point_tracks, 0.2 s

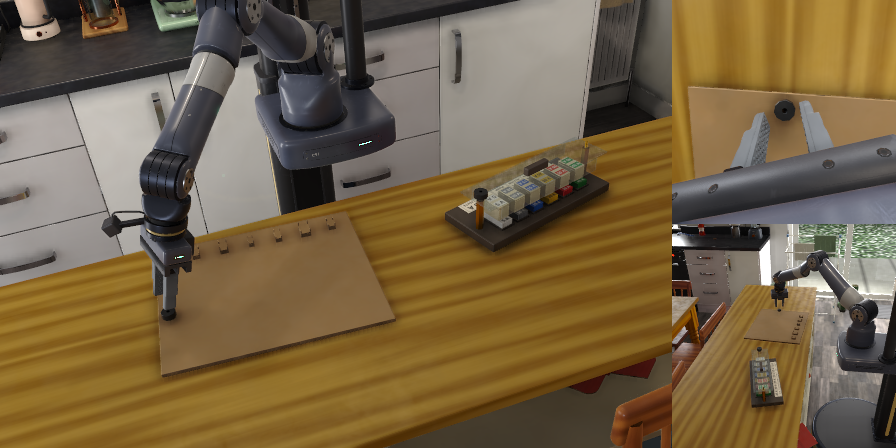R -293 121 1190, -13 88 46, -55 -45 71, 35. Base. Camera 823, -9 -81 -58
0: (165.1, 232.4, 1.135)
1: (170.0, 302.3, 1.171)
2: (157.8, 285.5, 1.210)
base: (0.000, 0.000, 0.000)

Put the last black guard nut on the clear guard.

0: (167.2, 238.3, 1.142)
1: (172.0, 307.6, 1.177)
2: (159.8, 290.8, 1.216)
